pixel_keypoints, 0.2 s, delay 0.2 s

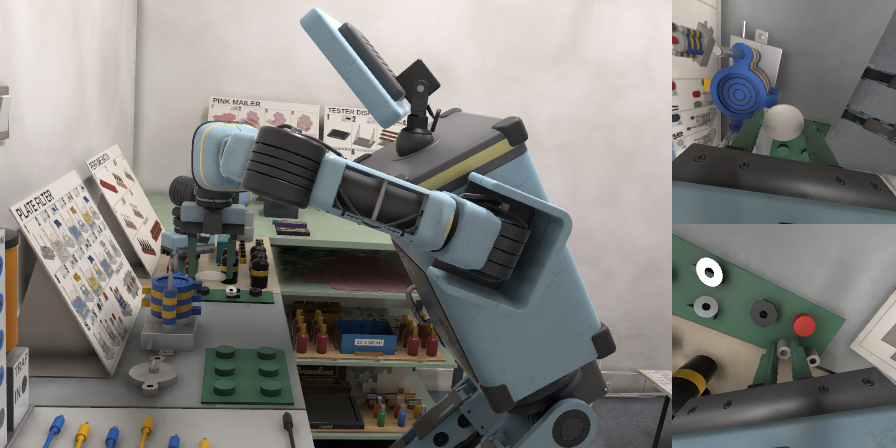R -334 136 1521, -9 97 20, -69 8 -72, 17. L -227 84 1236, -8 98 20, 99 5 16, 55. Base. Camera 484, 9 -98 -20

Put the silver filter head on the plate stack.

R353512500356589498345592502 L373462512390559512351556512 B500500500
